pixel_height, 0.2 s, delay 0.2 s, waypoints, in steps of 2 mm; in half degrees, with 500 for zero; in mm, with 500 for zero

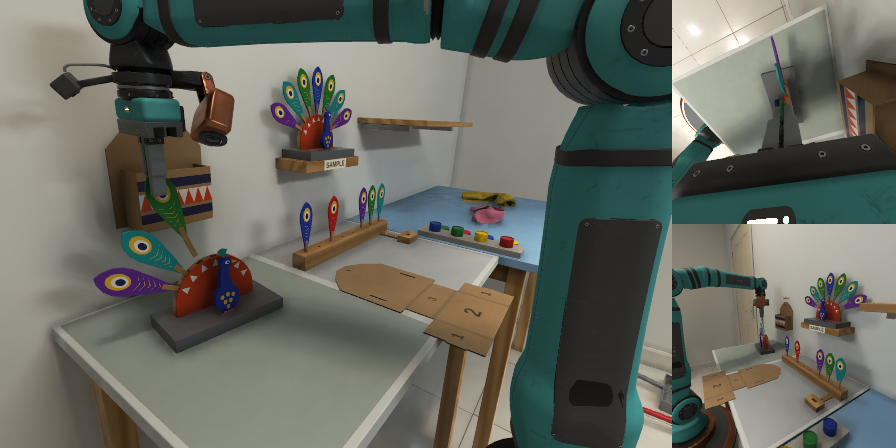R -256 109 505, 2 100 1, -72 0 69, 3. Camera 1150, 1 29 96, 100 -4 0

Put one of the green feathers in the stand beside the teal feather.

R162195513500500500497
